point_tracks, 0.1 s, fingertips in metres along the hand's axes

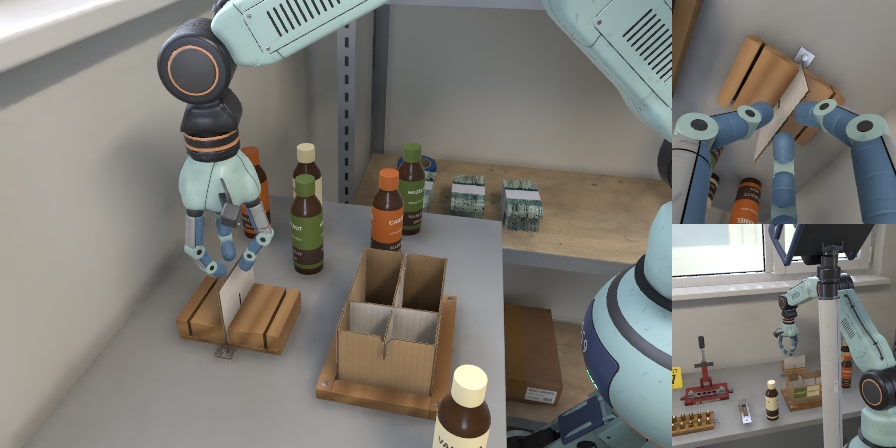R -134 44 700, 2 85 53, -98 -9 18, 20, tips 0 -18 147, 15 9 147, -16 9 147. Base. Camera 1399, -1 -84 -54
0: (216.8, 173.4, 0.636)
1: (244.7, 259.3, 0.696)
2: (215.1, 256.2, 0.704)
3 thumb: (0.000, -0.018, 0.147)
4 index: (0.015, 0.009, 0.147)
5 middle: (-0.016, 0.009, 0.147)
base: (0.000, 0.000, 0.000)

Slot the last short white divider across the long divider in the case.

0: (207.7, 172.1, 0.639)
1: (235.3, 258.1, 0.699)
2: (206.3, 254.2, 0.707)
